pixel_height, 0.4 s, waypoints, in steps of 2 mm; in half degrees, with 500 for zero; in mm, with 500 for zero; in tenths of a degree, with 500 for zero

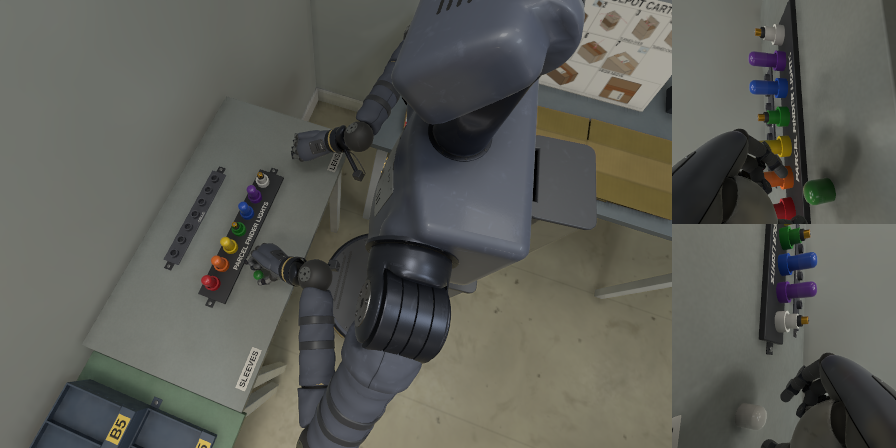R -90 863 547, -30 74 60, -91 -3 -41, 27, tips 15 18 125, 15 76 125, 7 44 74, -10 41 64, -21 39 59. L -200 862 181, -63 72 -28, 44 3 -90, 26, tips 15 -18 124, 15 -75 125, 7 -43 74, -10 -41 65, -22 -39 60. Base. Camera 1777, 0 94 34, 100 0 0

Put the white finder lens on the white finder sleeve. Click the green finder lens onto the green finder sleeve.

R302138478459517487501t500501500i500499500m500500500r500499502l500500500 L252267479526476464501t500500500i500500500m500500499r500501501l500500500 B500500500
